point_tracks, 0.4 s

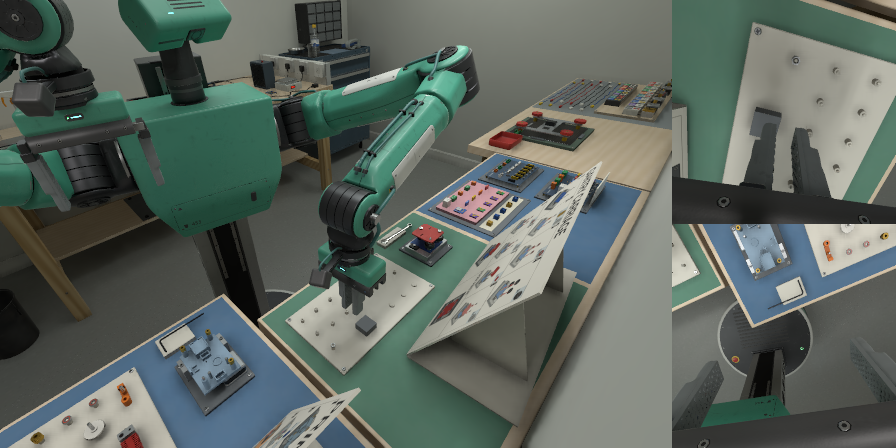R -318 -51 475, 5 82 58, -85 33 -40, 110. L 30 148 617, 5 82 58, -76 -35 55, 14. Camera 556, -5 -82 -58
0: (68.5, 100.2, 0.406)
1: (159.9, 174.3, 0.501)
2: (57.1, 201.0, 0.449)
10: (349.8, 253.4, 0.548)
11: (344.0, 298.7, 0.626)
12: (358.7, 307.6, 0.607)

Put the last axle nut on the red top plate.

0: (67.9, 100.5, 0.406)
1: (159.6, 174.6, 0.501)
2: (56.6, 201.4, 0.449)
10: (326.8, 286.4, 0.533)
11: (322.2, 331.5, 0.607)
12: (340.2, 335.9, 0.597)
